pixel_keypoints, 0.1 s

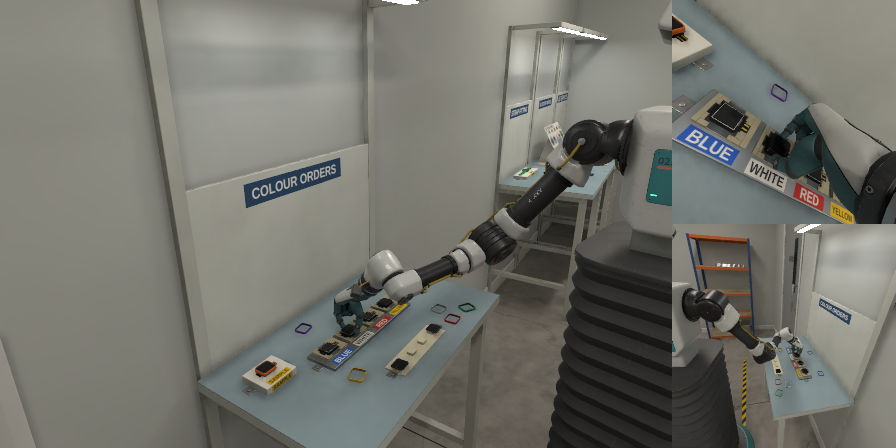R 36 279 1211, 4 94 33, -81 -16 57, 17, tips 15 24 124, 15 68 125, 7 44 63, -10 42 56, -22 41 51. Base. Camera 694, -4 -94 -33

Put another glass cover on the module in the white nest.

R510594501516654505508651497t500506499i501494499m500500500r500500500l500500500 B500500500
